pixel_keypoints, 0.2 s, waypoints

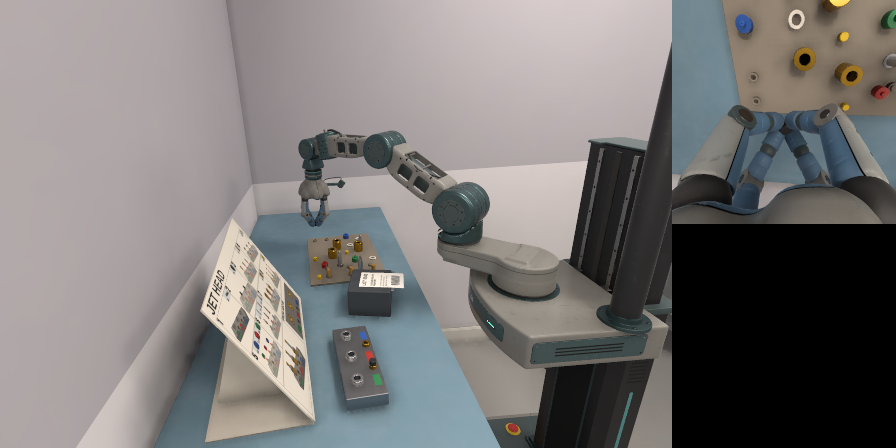R -75 -11 1330, 1 92 39, -63 31 -71, 8, tips 0 -13 157, 15 0 157, 0 14 157, -12 0 157. Base. Camera 568, -6 -93 -35

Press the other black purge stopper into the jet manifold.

R478447458483496454480499459t500509496i486500493m500486492r514500492 B500500500
